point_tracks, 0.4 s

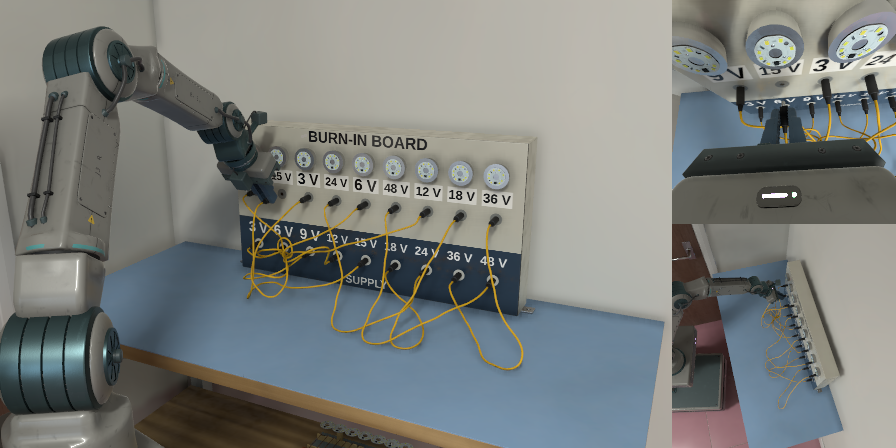R -142 -58 1407, 31 56 77, 88 12 -45, 11. Base. Camera 545, -2 -96 -29
0: (242.2, 158.0, 1.315)
1: (260.2, 194.1, 1.414)
2: (272.8, 195.7, 1.400)
base: (0.000, 0.000, 0.000)

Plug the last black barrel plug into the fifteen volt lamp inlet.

0: (247.2, 156.1, 1.329)
1: (266.9, 192.3, 1.426)
2: (274.9, 193.3, 1.417)
